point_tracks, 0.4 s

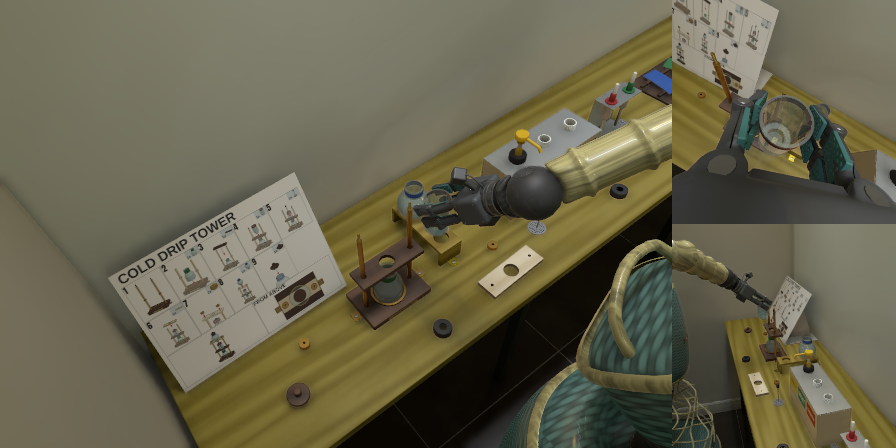R 196 -36 1050, -53 6 85, 64 -64 44, 53. Camera 1885, -10 -63 -77
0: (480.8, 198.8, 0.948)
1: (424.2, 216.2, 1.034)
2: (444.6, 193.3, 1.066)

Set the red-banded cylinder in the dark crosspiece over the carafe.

0: (443.4, 235.5, 0.946)
1: (395.6, 239.8, 1.046)
2: (420.2, 222.6, 1.067)
